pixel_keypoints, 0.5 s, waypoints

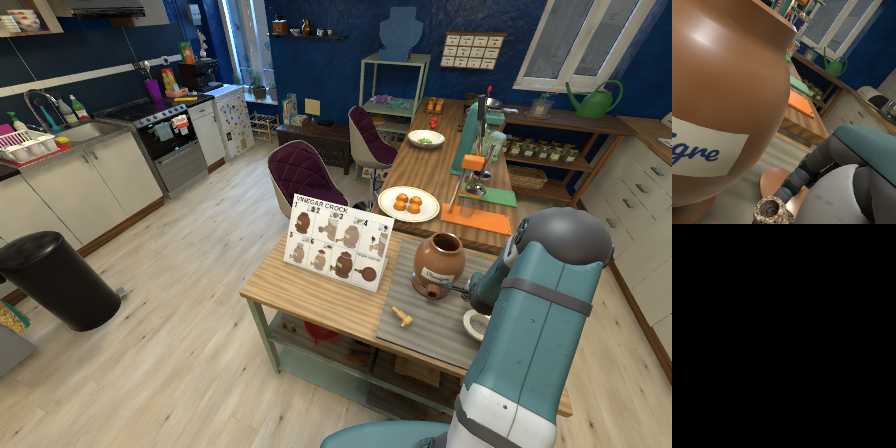R 443 229 887, 1 56 83, 65 -63 42, 11, tips 15 29 125, 16 66 125, 7 44 67. Base. Camera 1724, 0 -76 -65

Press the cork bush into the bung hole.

R605607488602641465602633466t500505499i500495499m500500500 B500500500
